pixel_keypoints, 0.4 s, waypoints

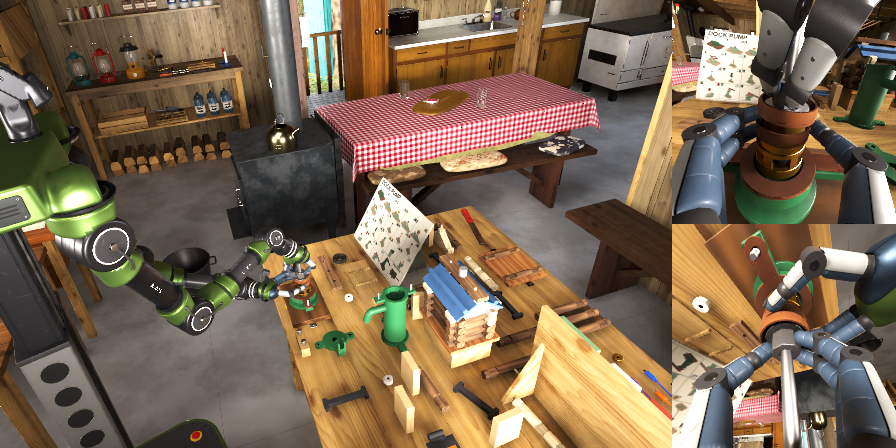R -126 171 1679, 7 57 82, -100 4 5, 21, tips 0 -19 144, 12 19 145, -12 20 145. L -132 209 1705, 95 -22 23, 31 49 -81, 49, tips 0 34 145, 12 -31 146, -12 -33 146. Base. Camera 1190, -7 -84 -54

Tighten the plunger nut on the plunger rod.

R454544502467571498460569502t500524489i500482493m500479492 L431597500465591504462578497t500483496i500509498m500513498 B500500500
